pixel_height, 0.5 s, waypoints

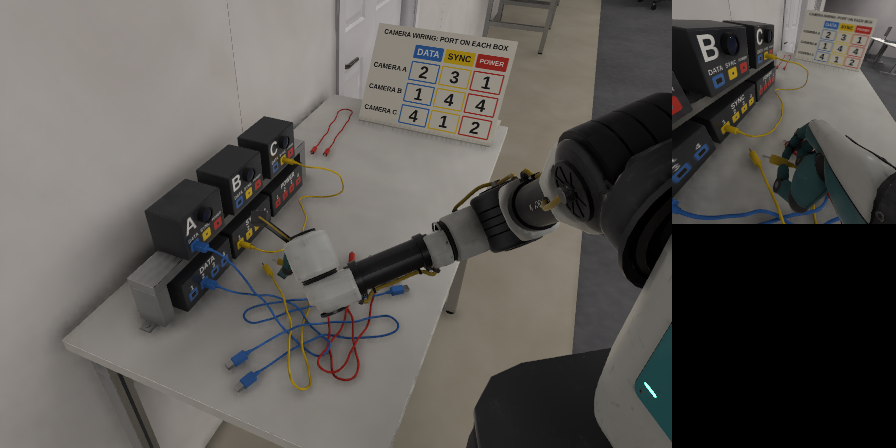R -92 677 725, -44 87 21, 40 -2 91, 1, tips 17 35 106, 19 56 108, 6 45 63, -10 43 56, -22 42 51. Base. Camera 722, 0 62 79, 100 -1 0

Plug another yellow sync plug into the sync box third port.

R316238046499507487499t501511495i502489494m500500500r500500500l500500500 B500500500
